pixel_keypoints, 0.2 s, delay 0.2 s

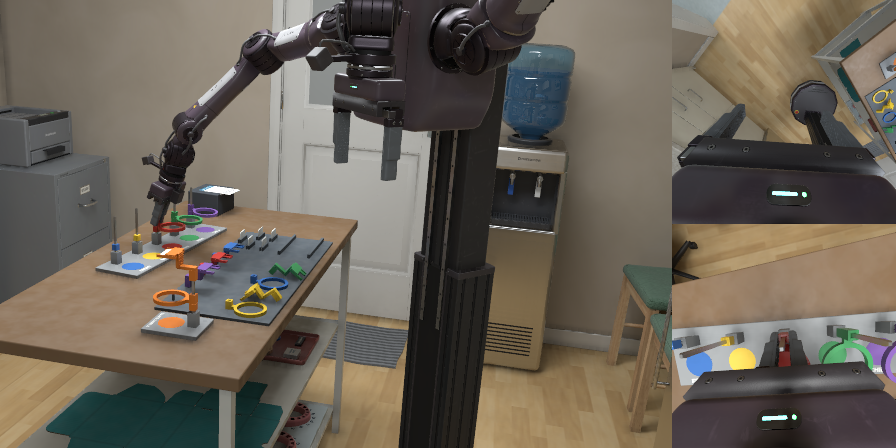R -496 -11 2013, -38 85 37, 33 -25 91, 13. L 39 -87 1027, -5 96 28, -53 -26 81, 110. Base. Camera 661, 5 -96 -28

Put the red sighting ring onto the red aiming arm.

R334437500316496496327490504 L532279500502395500553422500 B500500500
